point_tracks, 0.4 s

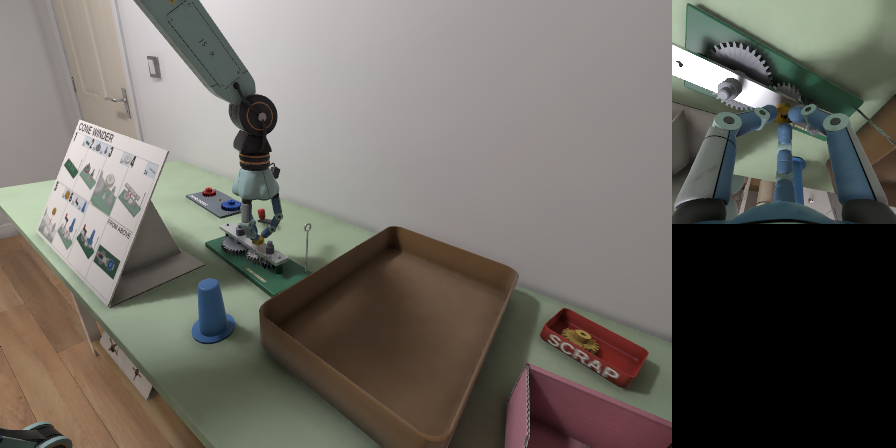R -175 19 678, -7 90 42, 70 35 -62, 14, tips 0 -17 147, 12 8 146, -12 8 146. Base. Camera 403, 8 -90 -43
0: (254.8, 179.7, 0.627)
1: (252.9, 228.5, 0.688)
2: (261.2, 234.1, 0.667)
3: (0.000, -0.017, 0.147)
4: (0.012, 0.008, 0.146)
5: (-0.012, 0.008, 0.146)
base: (0.000, 0.000, 0.000)

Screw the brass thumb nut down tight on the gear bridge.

0: (254.5, 182.6, 0.628)
1: (261.4, 228.7, 0.704)
2: (251.4, 239.3, 0.655)
4: (0.025, 0.014, 0.151)
5: (-0.026, 0.011, 0.151)
